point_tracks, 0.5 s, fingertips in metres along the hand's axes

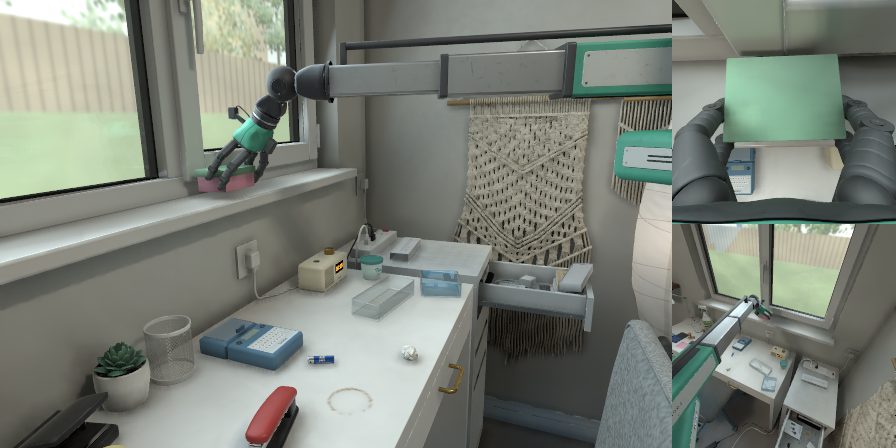R -238 -111 1051, -51 75 43, 43 -21 88, 113, tips 18 -65 147, 18 64 147, -18 60 147, -18 -61 147. Camera 446, -3 -97 -22
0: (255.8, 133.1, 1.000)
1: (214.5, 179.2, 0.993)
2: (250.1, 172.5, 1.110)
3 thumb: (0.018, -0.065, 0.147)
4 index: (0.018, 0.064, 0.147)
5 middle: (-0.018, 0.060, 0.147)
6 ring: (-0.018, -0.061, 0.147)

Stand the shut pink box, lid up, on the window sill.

0: (256.4, 138.7, 1.003)
1: (217.4, 184.3, 1.002)
2: (248.9, 177.8, 1.106)
3 thumb: (0.018, -0.057, 0.149)
4 index: (0.018, 0.052, 0.149)
5 middle: (-0.018, 0.050, 0.149)
6 ring: (-0.018, -0.051, 0.148)
